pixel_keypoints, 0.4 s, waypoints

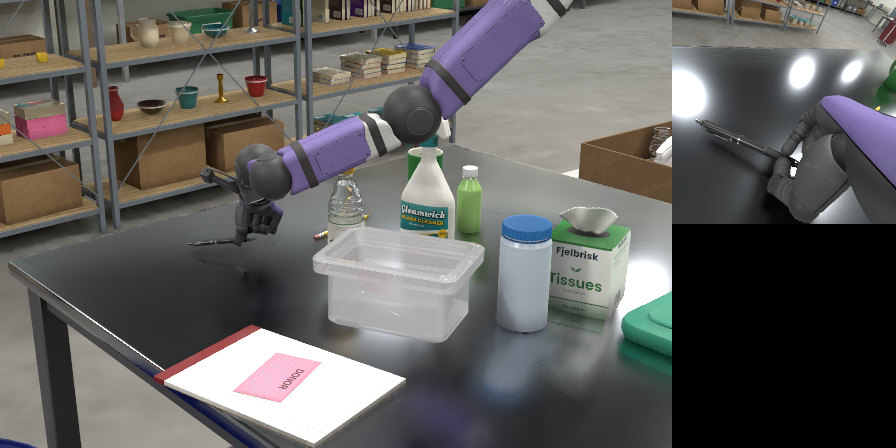R -177 37 1880, -28 88 39, 24 -33 91, 0, tips 18 37 104, 19 55 103, 6 33 77, -8 29 70, -18 31 62. Base. Camera 705, -1 -94 -34

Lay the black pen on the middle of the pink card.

R422472422380549416383545418t500501499i500498499m500500500r500500499l501499500
